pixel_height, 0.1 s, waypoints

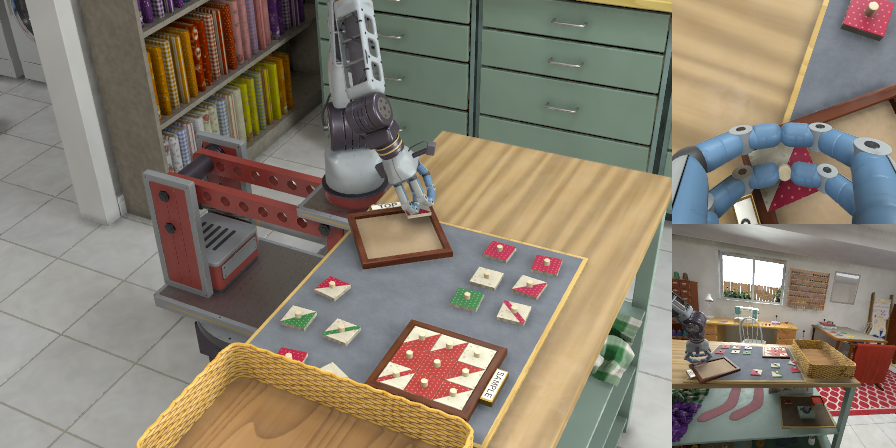R 133 1103 1683, 46 89 -7, -16 1 -99, 0, tips 18 -8 130, 18 5 130, -18 12 130, -18 -12 131. Base. Camera 1154, -3 56 83, 100 6 0

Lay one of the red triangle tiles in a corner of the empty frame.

R424207046500503500500t500502499i500498499m500496498r500503498 B500500500
